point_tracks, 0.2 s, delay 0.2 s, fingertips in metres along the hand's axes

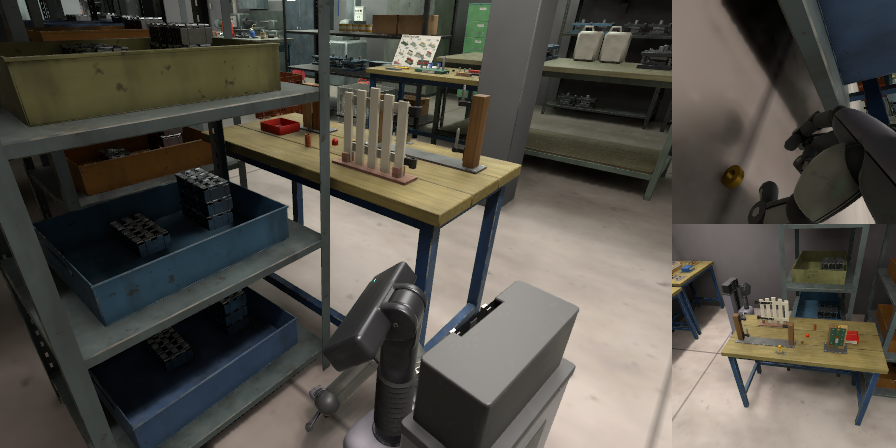R -49 619 1389, 21 73 65, -54 -47 70, 23, tips 14 15 90, 14 64 92, 6 37 63, -9 34 55. Base. Camera 1273, 1 -89 -46
0: (311.8, 388.5, 1.312)
1: (323.8, 409.9, 1.374)
2: (317.3, 400.2, 1.404)
3 thumb: (0.014, 0.015, 0.090)
4 index: (0.014, 0.064, 0.092)
5 middle: (0.006, 0.037, 0.063)
6 ring: (-0.009, 0.034, 0.055)
base: (0.000, 0.000, 0.000)

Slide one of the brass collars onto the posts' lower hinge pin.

0: (306.8, 398.1, 1.333)
1: (327.6, 409.7, 1.406)
2: (320.0, 401.3, 1.435)
5 middle: (0.006, 0.037, 0.062)
